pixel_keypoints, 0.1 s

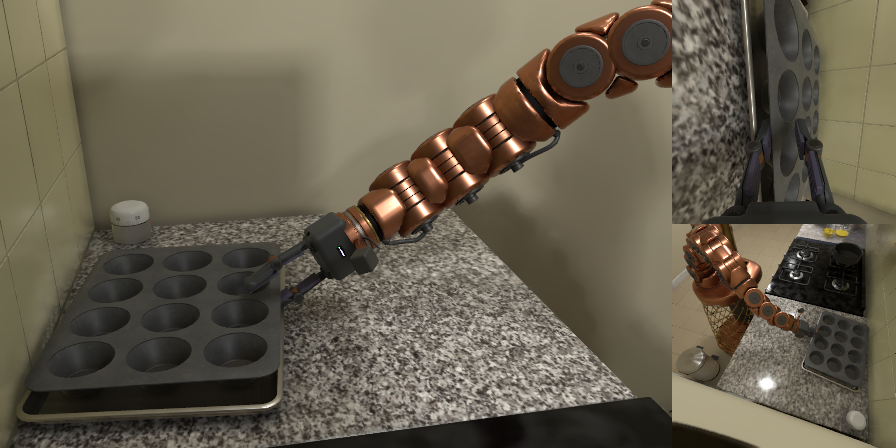R -92 88 840, -83 54 -13, -47 -80 -37, 28. Camera 438, -1 -93 -37

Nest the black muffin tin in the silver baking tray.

R508519497441617498423580501
